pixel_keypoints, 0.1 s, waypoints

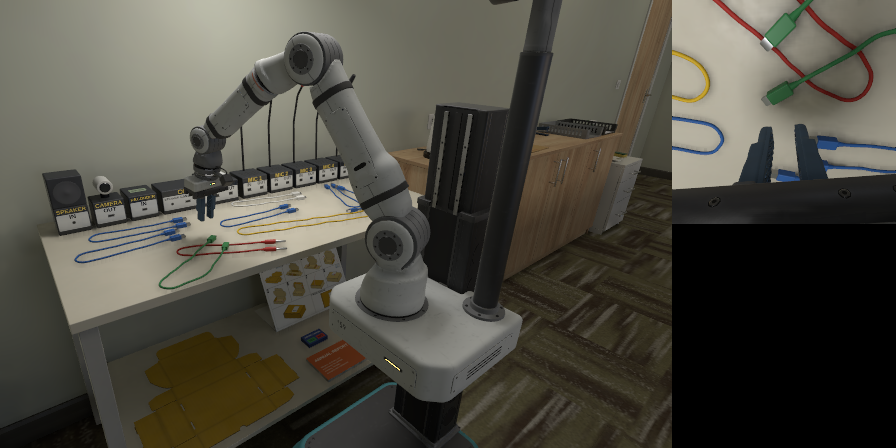R -368 -26 1128, -18 86 47, -58 29 -76, 20. Base. Camera 1301, 3 -92 -38

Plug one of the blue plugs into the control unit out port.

R380416564383468560373473563 B499500500
